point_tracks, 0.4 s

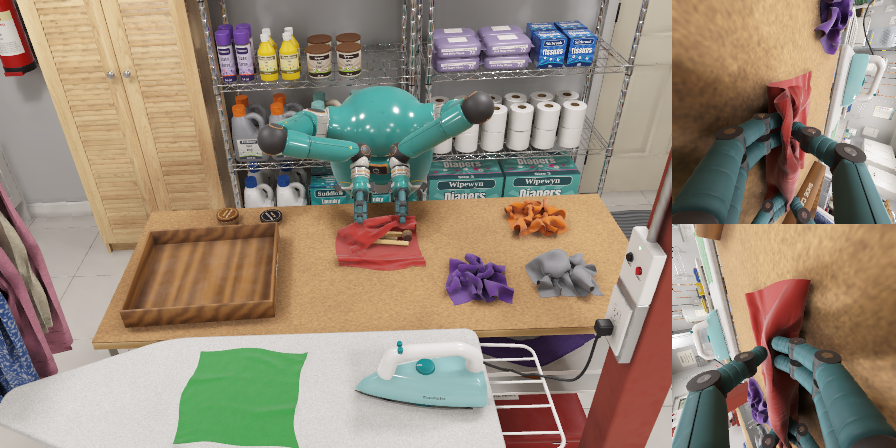R 75 -4 1825, -1 95 -32, 8 32 95, 5, tips 0 -27 144, 12 -5 144, -12 -4 145. L 205 -8 1813, 0 94 -35, -7 -35 -93, 1, tips 0 14 144, 12 -4 145, -12 -3 145. Base. Camera 1102, -5 -81 -58
0: (359.3, 185.8, 1.863)
1: (359.1, 220.5, 1.813)
2: (359.5, 223.1, 1.837)
3: (0.000, -0.027, 0.144)
4: (0.012, -0.005, 0.144)
5: (-0.012, -0.004, 0.145)
10: (400.1, 184.9, 1.855)
11: (401.6, 219.3, 1.804)
12: (401.4, 221.7, 1.823)
13: (0.000, 0.014, 0.144)
14: (0.012, -0.004, 0.145)
15: (-0.012, -0.003, 0.145)
base: (0.000, 0.000, 0.000)

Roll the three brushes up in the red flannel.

0: (359.3, 185.8, 1.863)
1: (359.1, 220.5, 1.814)
2: (359.4, 223.1, 1.837)
13: (0.000, 0.004, 0.140)
14: (0.012, 0.002, 0.143)
15: (-0.012, 0.003, 0.142)
